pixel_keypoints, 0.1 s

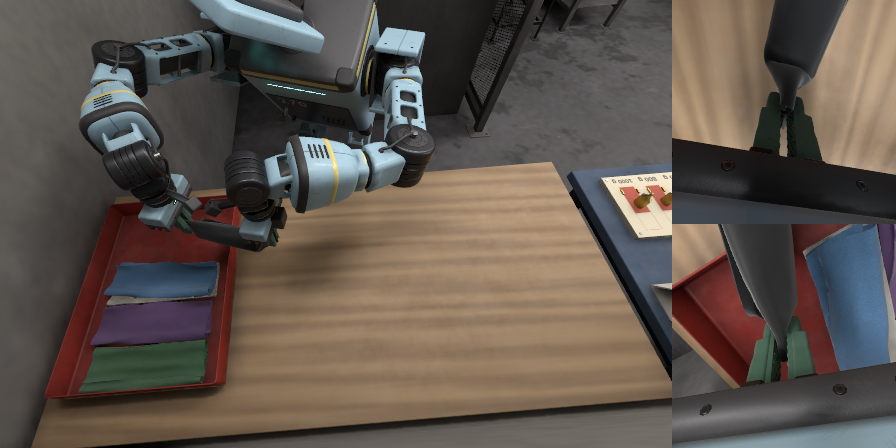R -340 4 731, 4 51 86, -17 85 -49, 8. L -141 32 706, 3 51 86, 17 -85 50, 8. Base. Camera 1597, -4 -51 -86

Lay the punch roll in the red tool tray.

R325455499353494497349507501 L423475499437513497435526501 B499500485
